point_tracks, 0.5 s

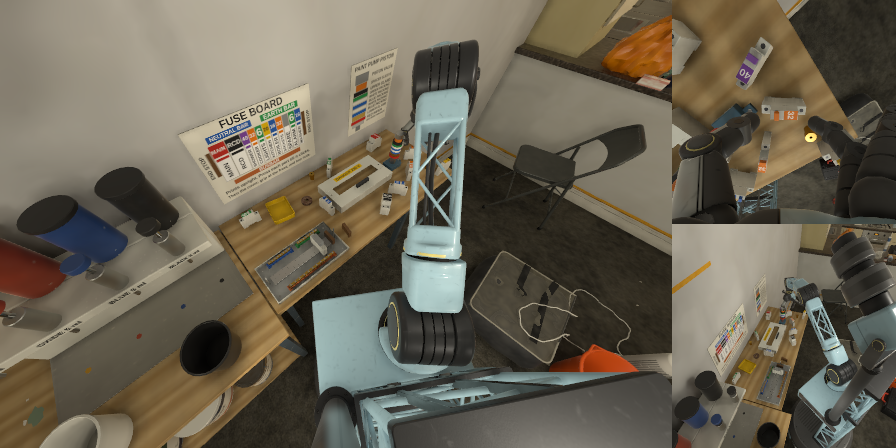R 375 -386 1042, 2 55 83, 100 -1 -2, 66, tips 0 -45 176, 30 125 157, 0 44 178, -30 125 156. Camera 757, 0 -55 -83
0: (423.3, 115.4, 0.942)
1: (406.2, 140.2, 1.043)
2: (424.8, 139.8, 1.041)
3: (0.000, -0.045, 0.176)
4: (0.030, 0.125, 0.157)
5: (0.000, 0.044, 0.178)
6: (-0.030, 0.125, 0.156)

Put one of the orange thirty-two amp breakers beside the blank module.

0: (421.7, 121.8, 0.963)
1: (406.9, 145.3, 1.064)
2: (421.5, 145.0, 1.063)
3: (0.000, -0.037, 0.176)
4: (0.030, 0.124, 0.157)
5: (0.000, 0.034, 0.179)
